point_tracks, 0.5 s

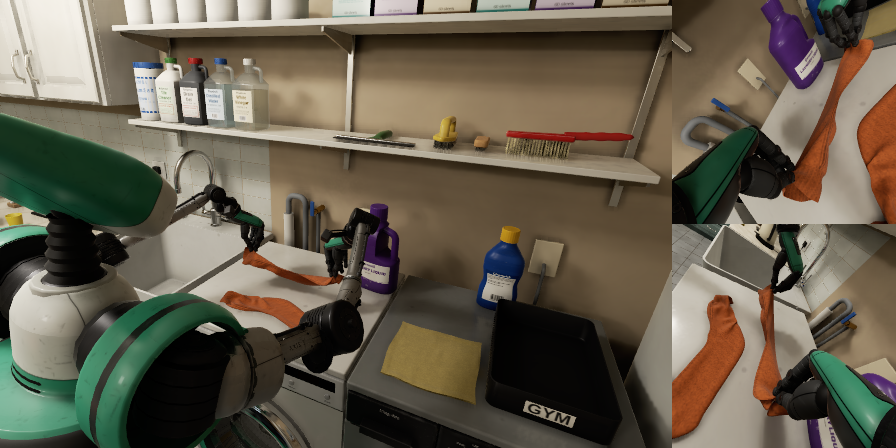R -6 143 1071, -3 93 37, -56 -32 76, 0, tips 14 44 123, 22 49 125, 5 52 127, -13 47 121, -28 49 110. L -272 77 1210, -3 92 38, -88 15 -44, 0, tips 16 -39 124, 22 -51 126, 5 -48 126, -12 -47 122, -28 -49 110. Base. Camera 1510, 3 -93 -37
0: (334.4, 234.2, 1.026)
1: (335.0, 273.3, 1.063)
2: (331.2, 270.4, 1.079)
3: (0.014, 0.044, 0.123)
4: (0.022, 0.049, 0.125)
5: (0.005, 0.052, 0.127)
6: (-0.013, 0.047, 0.121)
7: (-0.028, 0.049, 0.110)
10: (250.7, 212.3, 1.165)
11: (249.8, 246.8, 1.206)
12: (255.8, 245.7, 1.215)
13: (0.016, -0.039, 0.124)
14: (0.022, -0.051, 0.126)
15: (0.005, -0.048, 0.126)
16: (-0.012, -0.047, 0.122)
17: (-0.028, -0.049, 0.110)
base: (0.000, 0.000, 0.000)

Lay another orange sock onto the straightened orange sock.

0: (333.7, 233.4, 1.022)
1: (334.2, 272.7, 1.058)
2: (330.3, 269.8, 1.073)
3: (0.022, 0.084, 0.097)
4: (0.017, 0.024, 0.112)
5: (0.005, 0.036, 0.118)
6: (-0.013, 0.047, 0.122)
10: (248.5, 211.9, 1.156)
11: (247.6, 246.9, 1.196)
12: (253.6, 245.8, 1.205)
13: (0.021, -0.082, 0.098)
14: (0.018, -0.023, 0.111)
15: (0.005, -0.034, 0.118)
17: (-0.028, -0.050, 0.110)
